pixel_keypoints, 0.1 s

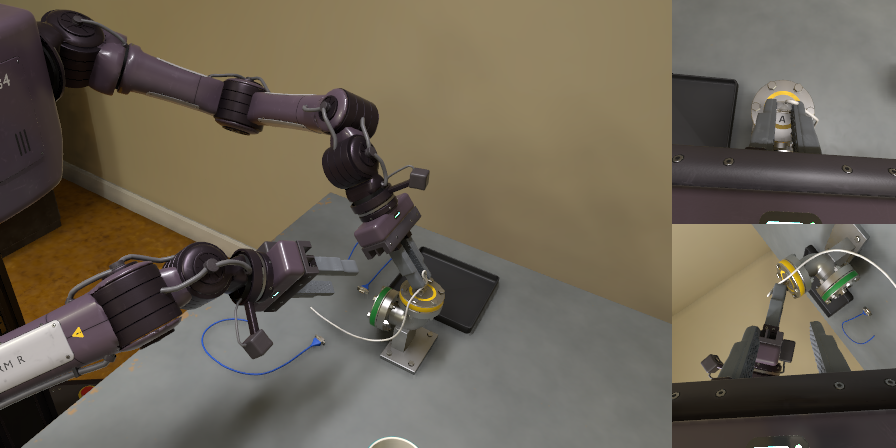R 1 75 777, 78 7 62, -55 53 64, 50. L 129 82 869, 52 83 20, -51 48 -71, 14. Camera 722, 7 -81 -58

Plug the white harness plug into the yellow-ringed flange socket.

R425578500 L544487505579588511584577500
